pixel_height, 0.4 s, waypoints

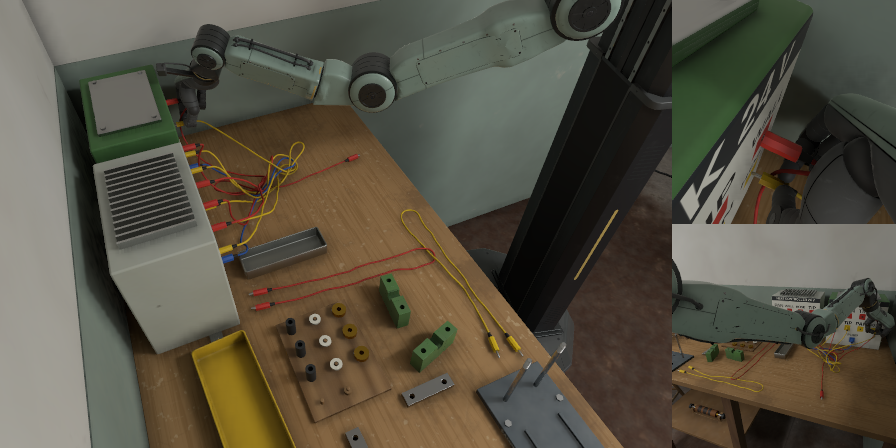R -375 728 997, -21 95 -23, -40 13 91, 0, tips 21 42 130, 25 65 133, 8 54 76, -14 52 67. Base. Camera 827, 0 74 67, 100 1 0

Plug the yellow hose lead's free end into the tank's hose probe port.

R185123099t502508496i502492495m500500500r500500500 B500500500
